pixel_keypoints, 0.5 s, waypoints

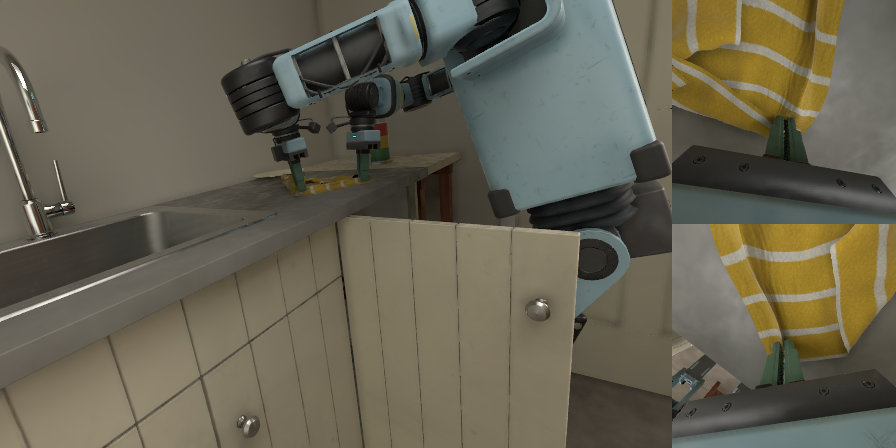R 75 -131 965, 3 97 22, -40 -19 90, 4. L -91 -96 900, 23 93 30, 40 19 -90, 4. Base. Camera 1064, -12 -96 -26

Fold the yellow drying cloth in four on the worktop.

R524335489527403493524402485 L452344481466417479462416486 B500500500
